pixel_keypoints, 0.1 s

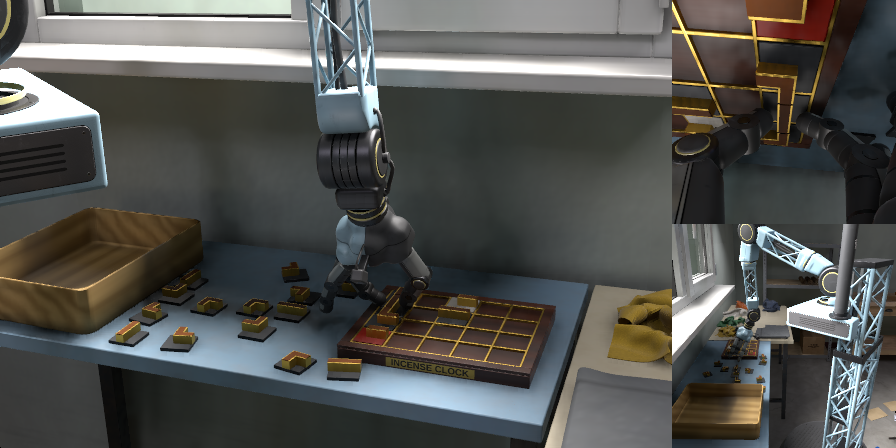R 88 112 1411, 23 73 64, -92 -4 38, 22, tips 0 -23 176, 30 102 172, 0 22 178, -30 102 172. Camera 624, -3 -94 -33

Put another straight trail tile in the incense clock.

R536510495564596494539592494t500499500i500507496m500499500r500507496
